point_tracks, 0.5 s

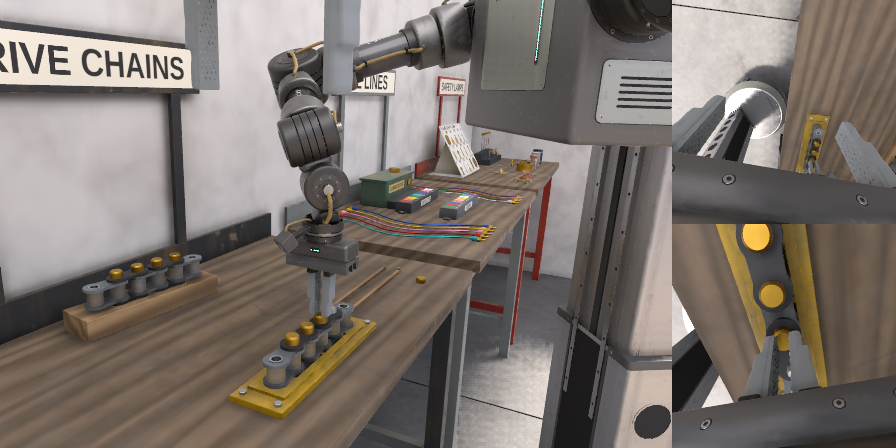R -25 139 868, -3 97 25, -89 -14 43, 12. L -49 -105 363, -3 97 25, -83 -16 53, 110. Base. Camera 440, 3 -97 -25
0: (321.6, 237.4, 0.839)
1: (328.2, 308.4, 0.862)
2: (311.5, 304.5, 0.875)
10: (263.3, -122.0, 0.332)
11: (200.3, 72.5, 0.397)
12: (342.9, 74.2, 0.328)
base: (0.000, 0.000, 0.000)

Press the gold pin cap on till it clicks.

0: (332.6, 224.3, 0.867)
1: (344.9, 294.7, 0.885)
2: (316.9, 288.5, 0.909)
10: (258.6, -121.8, 0.332)
11: (196.6, 73.0, 0.397)
12: (338.6, 74.5, 0.328)
